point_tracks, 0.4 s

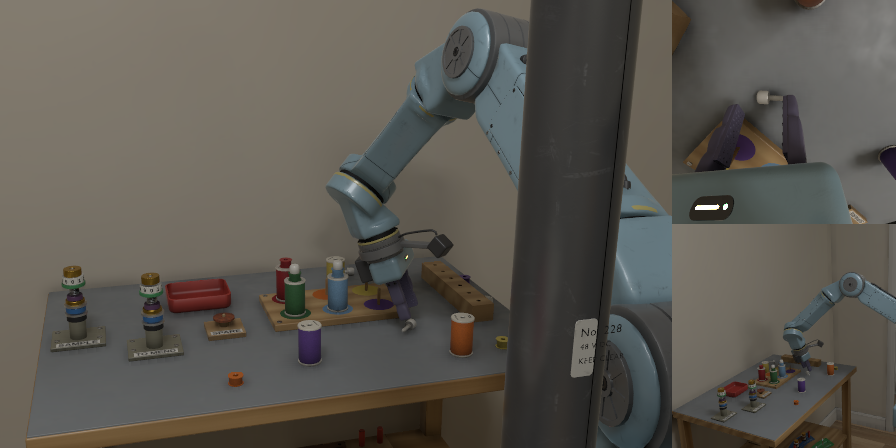R 101 127 1190, 34 93 17, -28 27 -92, 43. Base. Camera 1297, 0 -96 -28
0: (376.5, 233.8, 1.170)
1: (407.4, 301.3, 1.219)
2: (398.9, 316.8, 1.161)
base: (0.000, 0.000, 0.000)

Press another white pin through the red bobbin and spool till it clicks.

0: (396.0, 230.1, 1.163)
1: (404.0, 299.6, 1.222)
2: (410.9, 312.3, 1.175)
